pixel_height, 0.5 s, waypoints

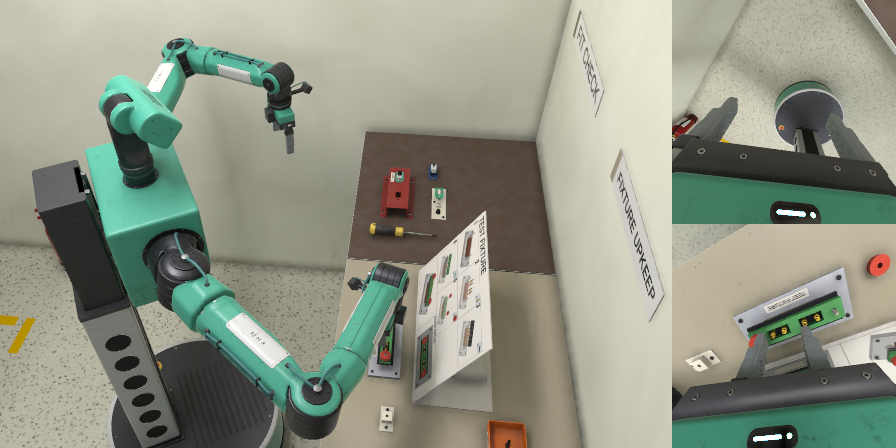R 101 1354 946, -1 100 0, 35 1 94, 41. L -177 1209 1554, 0 100 0, 39 0 -92, 110. Base. Camera 1437, -1 71 70, 100 2 0

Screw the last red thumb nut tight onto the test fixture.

R383313081501393500500 L282137228500500500500 B500500501
